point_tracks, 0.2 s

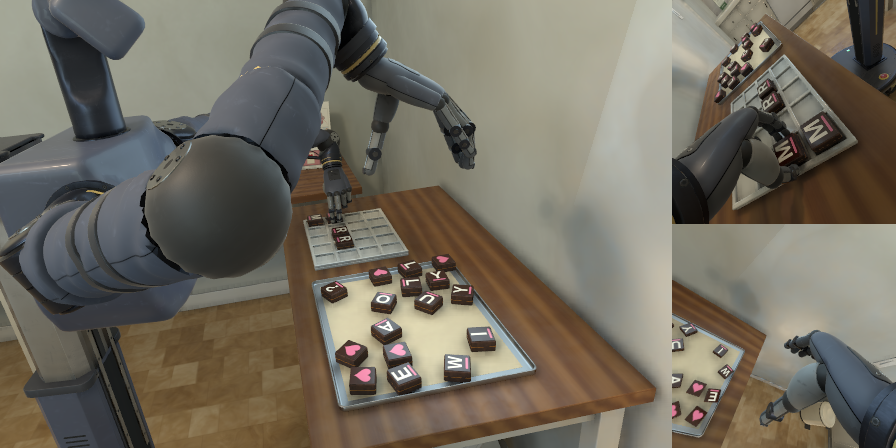R 101 -80 628, 10 91 41, 99 -11 1, 96, tips 15 -12 123, 21 106 124, 4 106 125, -13 107 122, -28 104 102. L -5 -27 1465, 10 91 41, -14 -40 91, 44, tips 15 -18 125, 24 -77 125, 6 -77 126, -10 -41 61, -21 -40 55. Camera 601, -10 -91 -41
0: (411.0, 61.9, 0.580)
1: (369.3, 165.2, 0.628)
2: (459.7, 154.9, 0.629)
3: (0.015, -0.012, 0.123)
4: (0.021, 0.106, 0.124)
5: (0.004, 0.106, 0.125)
6: (-0.013, 0.107, 0.122)
7: (-0.028, 0.104, 0.102)
10: (329.3, 175.6, 1.416)
11: (332.0, 209.8, 1.494)
12: (335.0, 218.0, 1.436)
13: (0.015, -0.018, 0.125)
14: (0.024, -0.077, 0.125)
15: (0.006, -0.077, 0.126)
16: (-0.010, -0.041, 0.061)
17: (-0.021, -0.040, 0.055)

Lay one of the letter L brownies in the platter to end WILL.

0: (411.1, 61.9, 0.579)
1: (369.4, 165.1, 0.628)
2: (459.8, 154.9, 0.629)
10: (329.3, 175.6, 1.416)
11: (331.9, 209.5, 1.496)
12: (335.1, 218.3, 1.434)
13: (0.015, -0.016, 0.125)
14: (0.024, -0.079, 0.125)
15: (0.006, -0.078, 0.125)
16: (-0.010, -0.040, 0.064)
17: (-0.021, -0.040, 0.057)
